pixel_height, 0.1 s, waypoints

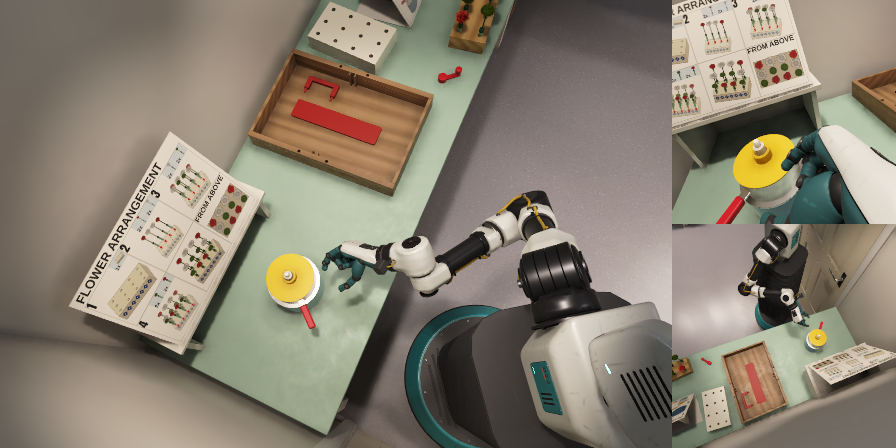R -126 1217 239, -60 62 -50, -63 0 77, 31, tips 15 15 125, 15 79 125, 7 44 74, -10 40 66, -22 39 60. Base. Camera 1436, -10 95 29, 99 10 0

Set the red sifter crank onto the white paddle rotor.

R333276220500501500500t500499500i500500500m500500500r500500500l501500500 B499496494
